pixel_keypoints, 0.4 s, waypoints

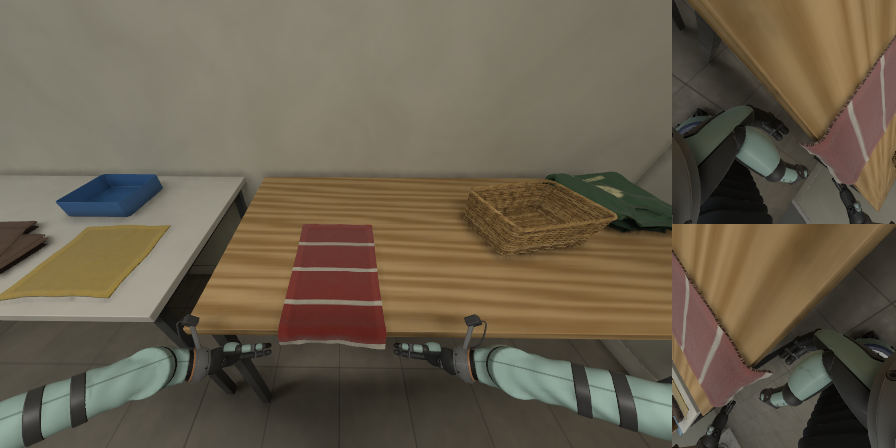R 151 286 524, -99 -11 13, 5 52 85, 50, tips 13 8 104, 18 70 105, 3 70 105. L -168 286 524, 99 -11 13, 6 -52 -85, 50, tips 13 -8 104, 18 -71 106, 3 -70 105. Base. Head 0 30. Camera 544, 0 -77 -63

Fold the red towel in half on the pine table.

R595690530545675526541678534t501500501i500500500m500500500 L397690530447676538450677524t500500500i500500499 B500500500 E500501
